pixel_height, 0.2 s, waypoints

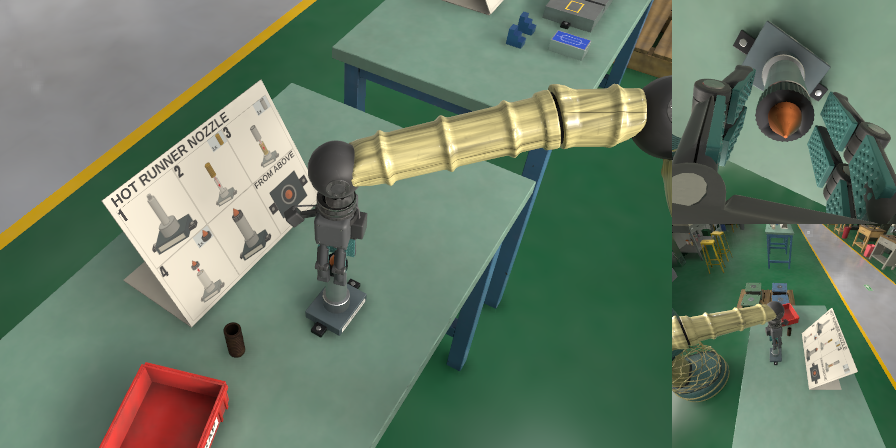R 1 913 708, 1 100 1, 27 -1 96, 55. Camera 1067, 0 75 66, 100 0 0

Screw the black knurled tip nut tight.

R336260153500500500462
